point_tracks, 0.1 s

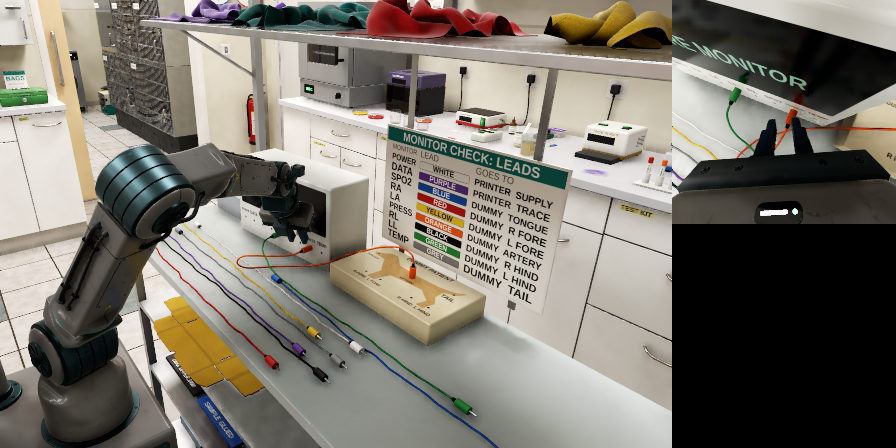R -88 31 1158, 17 53 83, 95 14 -29, 22. Base. Camera 1437, 1 -92 -40
0: (283.8, 207.4, 1.058)
1: (288.8, 234.8, 1.164)
2: (305.4, 237.5, 1.152)
base: (0.000, 0.000, 0.000)

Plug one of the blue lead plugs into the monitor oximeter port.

0: (284.5, 208.2, 1.047)
1: (284.0, 236.0, 1.152)
2: (301.7, 237.3, 1.146)
